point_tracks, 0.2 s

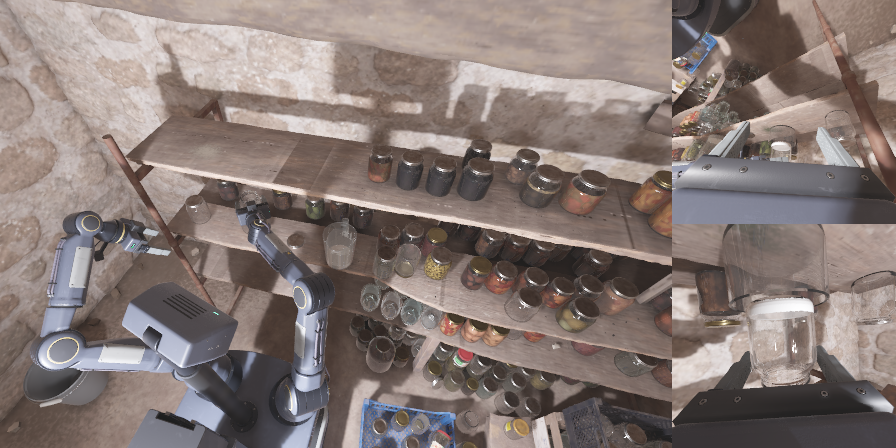R -329 -86 1214, -34 -51 79, -94 26 -24, 88. L -580 59 1039, 44 26 86, -65 -57 50, 95. Camera 995, 0 -66 -75
0: (253.8, 216.1, 1.119)
1: (263.3, 197.3, 1.227)
2: (235.3, 204.2, 1.201)
10: (121.4, 232.4, 0.935)
11: (152.2, 230.7, 1.068)
12: (165.3, 251.7, 1.010)

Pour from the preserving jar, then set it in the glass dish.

0: (254.8, 220.7, 1.137)
1: (262.8, 202.1, 1.243)
2: (237.8, 208.3, 1.220)
